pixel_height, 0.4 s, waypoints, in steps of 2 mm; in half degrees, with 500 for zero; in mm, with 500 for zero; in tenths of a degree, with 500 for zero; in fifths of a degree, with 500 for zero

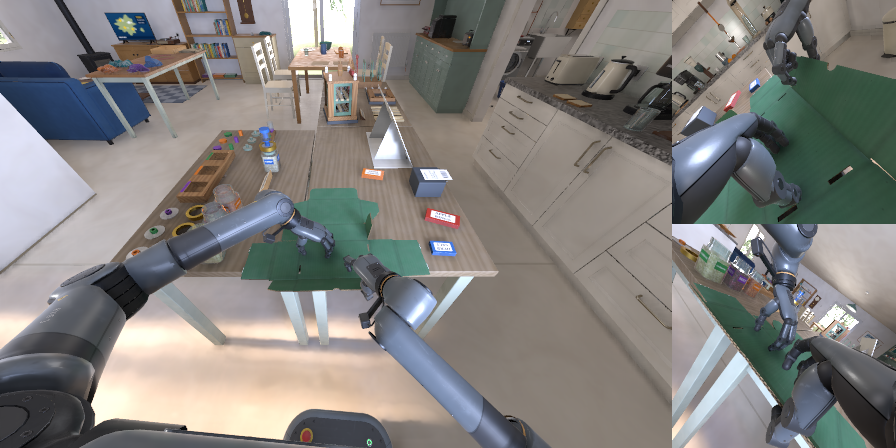R 60 555 331, -13 95 28, -40 -31 86, 33, tips 17 12 110, 27 80 112, 6 44 75, -13 40 67. L -68 578 443, 1 100 1, -100 1 0, 58, tips 14 -11 124, 27 -85 125, 6 -86 125, -16 -86 121. Base. Head 4 45. Camera 1420, 0 71 70, 100 0 0

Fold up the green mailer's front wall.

R356276437498499499499t500502500i500500500m500500500r500500500 L313257410498502499505t504505500i500499500m500499501r500500500 B500500500 E500500
